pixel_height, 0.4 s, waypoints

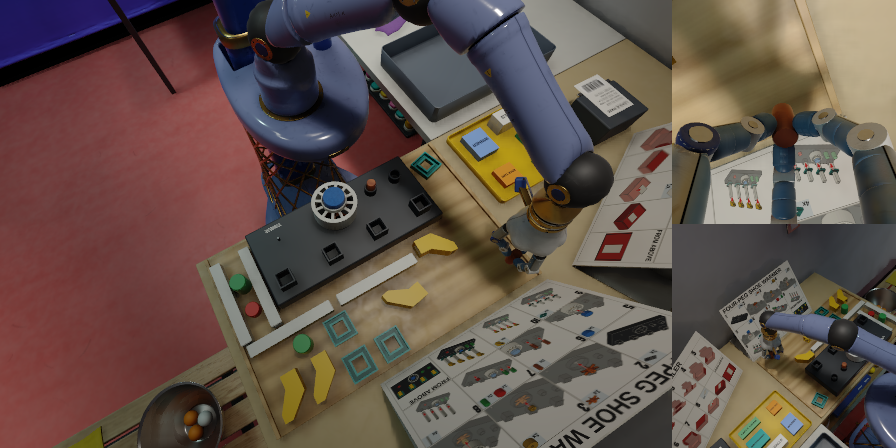R 319 644 204, 10 99 -8, 89 -12 -43, 15, tips 0 -15 146, 14 8 146, -13 7 146. Base. Camera 726, -6 92 40, 100 6 0

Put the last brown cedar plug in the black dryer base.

R456196137506495502485t500509496i488493494m512493493 B500500500
